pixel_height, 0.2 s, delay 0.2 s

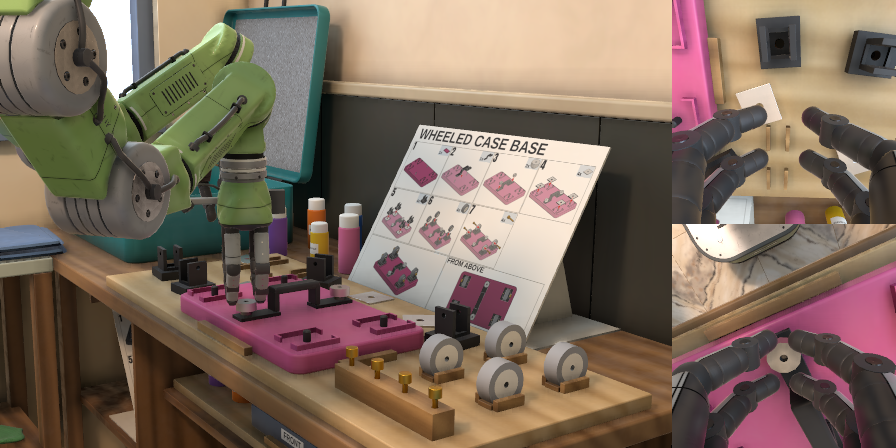R -119 323 1216, 0 100 0, -18 0 98, 7, tips 19 -12 147, 18 11 146, -18 12 146, -18 -11 146. L -173 269 1492, 0 100 0, -54 0 84, 24, tips 19 20 146, 18 -20 147, -18 -20 147, -18 20 147. Base. Camera 404, 0 19 98, 100 0 0

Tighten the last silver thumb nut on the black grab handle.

R245290082500391500503t500499500i500502501m500502500r500498501 L227213135500500500501t500501500i500499500m500500500r500500500 B500500500
